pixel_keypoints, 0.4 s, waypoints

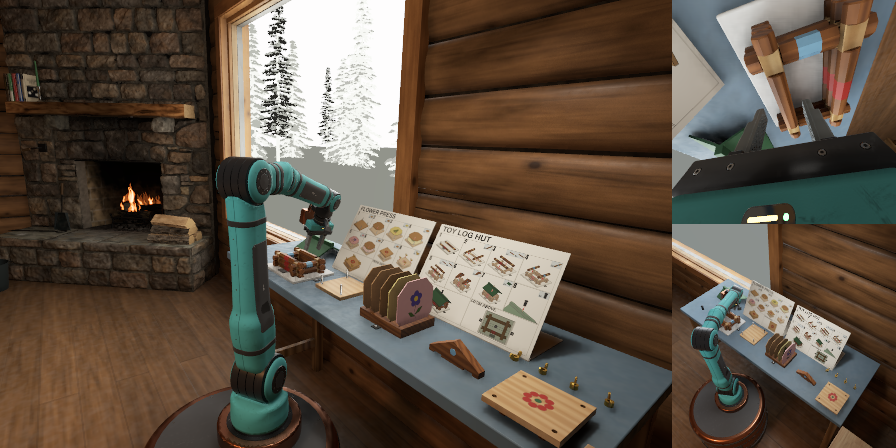R -97 96 1602, -29 86 41, -82 0 -58, 50. Base. Camera 540, 3 -98 -21

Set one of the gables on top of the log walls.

R503482441507519446491519462 B500500500
